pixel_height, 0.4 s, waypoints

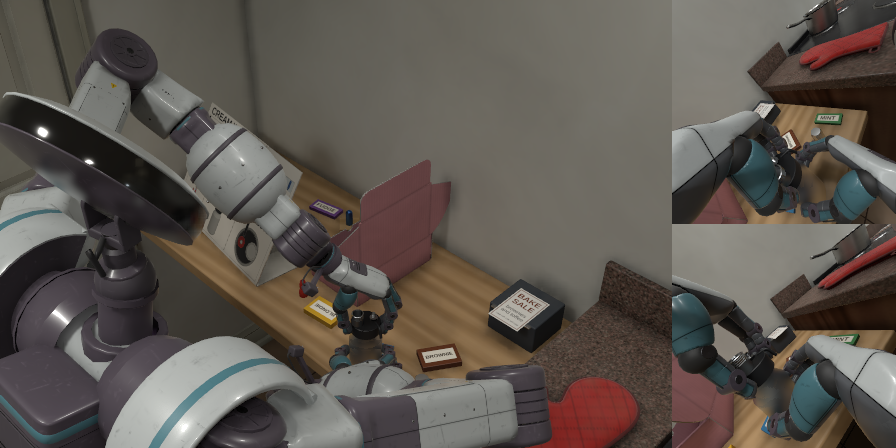R 19 1231 1182, 10 38 92, 99 0 -11, 59, tips 22 17 153, 30 97 155, 6 96 154. L 21 1158 1193, -1 100 3, -99 0 -15, 50, tips 22 -21 153, 35 -91 154, 9 -93 155. Base. Camera 1299, -2 60 80, 100 3 0

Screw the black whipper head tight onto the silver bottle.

R364352068500500500485t502534493i499477496m501488497 L366322140499536500485t502467492i498515497m500517495
